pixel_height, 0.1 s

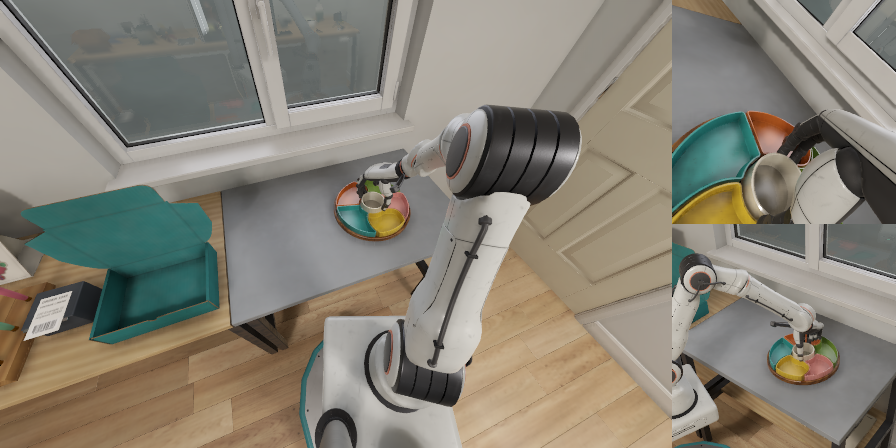R 150 662 618, 0 100 0, -71 0 70, 85, tips 22 12 177, 34 119 178, 9 119 177, -14 61 79, -31 59 73. Base. Camera 728, 0 80 60, 100 0 0

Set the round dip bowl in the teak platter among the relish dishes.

R372198067500500500485t502533496i498483499m500484497r500500500l501499500
